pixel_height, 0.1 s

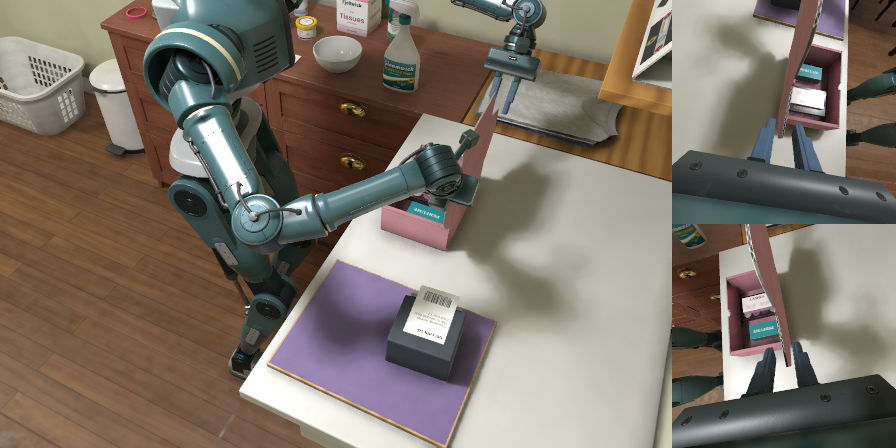R 208 821 845, 25 81 53, 90 1 -44, 24. L 354 823 1132, -28 81 -52, -88 0 47, 24. Base. Camera 1027, -1 73 69, 100 1 0

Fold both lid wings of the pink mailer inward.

R450197186500500500500 L494117184500500500500 B500500500
